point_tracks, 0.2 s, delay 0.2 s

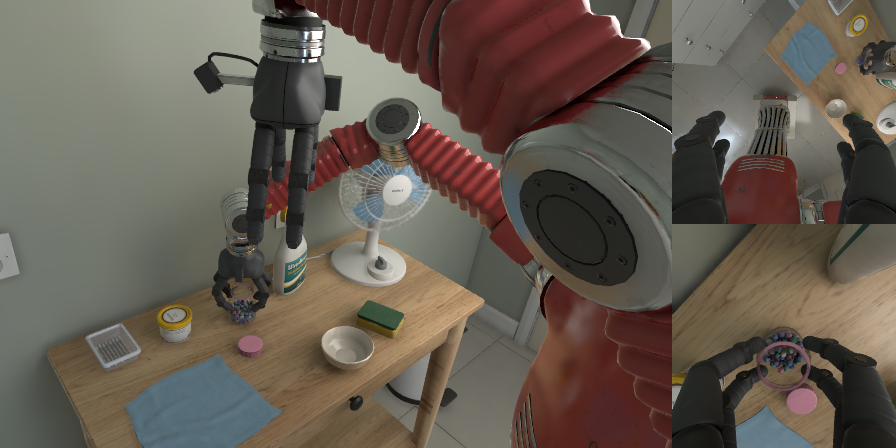R -206 167 1033, -10 80 59, 99 6 10, 42, tips 19 -29 146, 18 29 146, -18 28 146, -18 -28 146. L -55 -27 510, -9 88 47, 4 -47 88, 126, tips 18 74 147, 18 -74 147, -18 -74 147, -18 74 147. Camera 710, 10 -88 -47
0: (240.8, 257.7, 0.962)
1: (227.3, 298.4, 1.030)
2: (255.7, 299.6, 1.036)
3: (0.019, -0.029, 0.146)
4: (0.018, 0.029, 0.146)
5: (-0.018, 0.028, 0.146)
6: (-0.018, -0.028, 0.146)
10: (289.6, 86.2, 0.453)
11: (292.3, 172.9, 0.574)
12: (273.8, 231.0, 0.445)
13: (0.018, 0.074, 0.147)
14: (0.018, -0.074, 0.147)
15: (-0.018, -0.074, 0.147)
16: (-0.018, 0.074, 0.147)

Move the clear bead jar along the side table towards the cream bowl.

0: (248.3, 256.2, 0.922)
1: (237.8, 298.6, 0.991)
2: (260.1, 300.0, 0.994)
3: (0.019, -0.002, 0.135)
4: (0.018, -0.010, 0.129)
5: (-0.018, -0.010, 0.129)
6: (-0.018, 0.010, 0.129)
10: (289.9, 86.1, 0.453)
11: (292.4, 172.9, 0.574)
12: (274.0, 231.0, 0.445)
